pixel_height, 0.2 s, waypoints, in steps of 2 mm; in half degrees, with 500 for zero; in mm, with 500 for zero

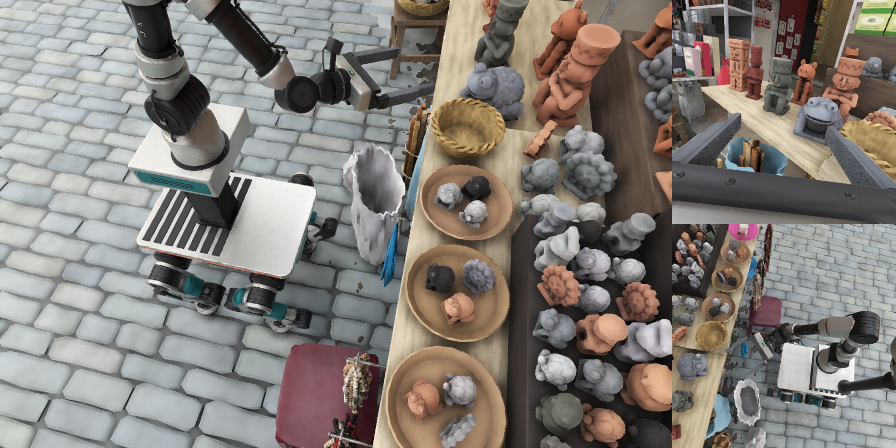R 140 588 733, 88 18 45, 45 0 -89, 128. Camera 1669, -3 86 51, 100 4 0

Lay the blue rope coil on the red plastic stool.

hold
